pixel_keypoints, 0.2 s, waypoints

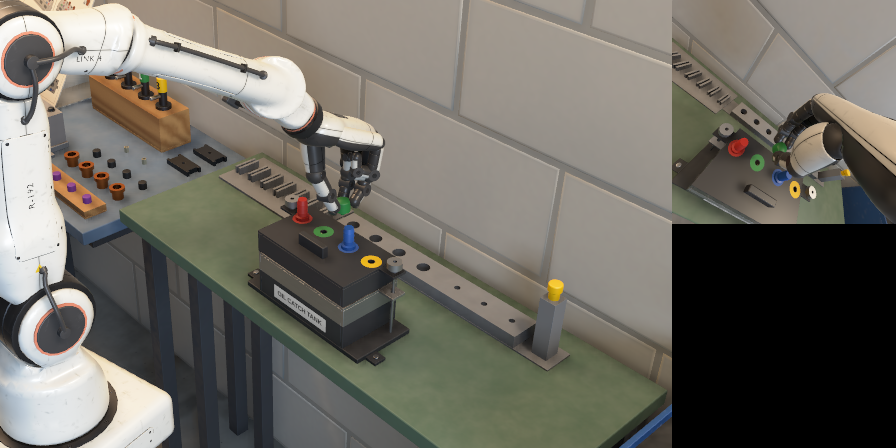R 8 -41 1657, 9 84 53, 69 -44 58, 14, tips 22 50 176, 34 85 178, 8 85 177, -14 61 79, -31 60 72. Base. Camera 1059, 2 -84 -54

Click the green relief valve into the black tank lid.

R482364497484465499494458494t503536485i497480492m499482491r500500500l501500500
